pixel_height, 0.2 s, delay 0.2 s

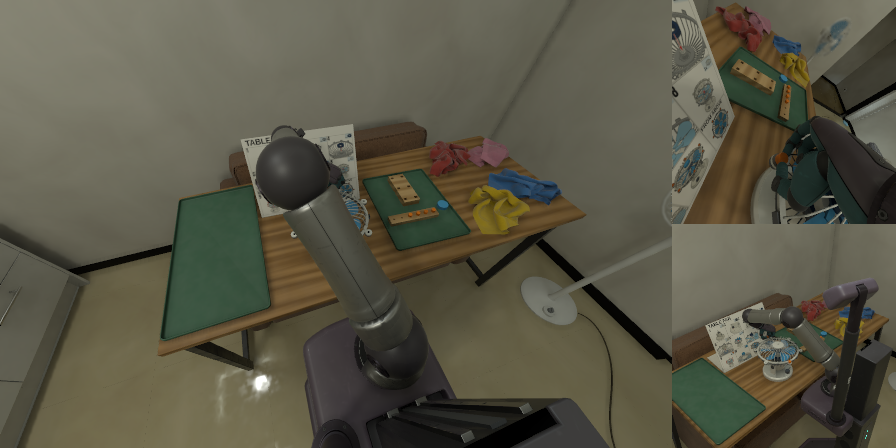R -17 544 576, 4 100 0, 100 -4 3, 3, tips 19 34 106, 18 59 108, 7 45 62, -10 43 56, -22 42 51. Base. Camera 708, 0 79 62, 100 0 0

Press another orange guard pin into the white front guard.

R330189164499500500497t503526482i506475482m500500500r500500501l500500500 B500500500
